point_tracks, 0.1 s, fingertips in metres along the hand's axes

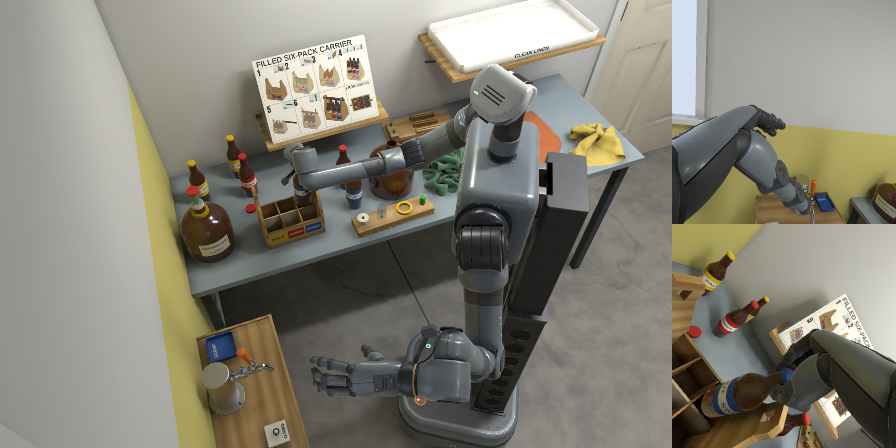R -125 -198 1848, 20 32 93, -56 -74 37, 19, tips 18 28 124, 25 63 124, 6 64 124, -14 43 56. L 12 268 1090, -53 -10 84, 84 -17 52, 96, tips 17 13 122, 29 -106 123, 6 -107 125, -18 -107 121. Base. Camera 1565, -6 -63 -77
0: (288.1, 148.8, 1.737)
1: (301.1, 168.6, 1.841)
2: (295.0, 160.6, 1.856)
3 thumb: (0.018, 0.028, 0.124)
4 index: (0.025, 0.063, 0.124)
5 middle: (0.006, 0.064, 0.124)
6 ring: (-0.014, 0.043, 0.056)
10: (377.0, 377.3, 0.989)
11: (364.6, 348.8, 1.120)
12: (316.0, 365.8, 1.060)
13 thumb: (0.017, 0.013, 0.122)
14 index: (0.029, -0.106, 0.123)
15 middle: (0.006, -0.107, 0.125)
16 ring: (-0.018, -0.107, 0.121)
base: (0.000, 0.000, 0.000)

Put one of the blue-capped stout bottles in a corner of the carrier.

0: (288.3, 150.2, 1.741)
1: (300.0, 168.4, 1.848)
2: (296.2, 163.4, 1.857)
3 thumb: (0.021, 0.057, 0.112)
4 index: (0.024, 0.049, 0.119)
5 middle: (0.006, 0.052, 0.119)
6 ring: (-0.013, 0.043, 0.056)
10: (377.6, 377.6, 0.989)
11: (365.0, 349.0, 1.120)
12: (316.5, 366.1, 1.060)
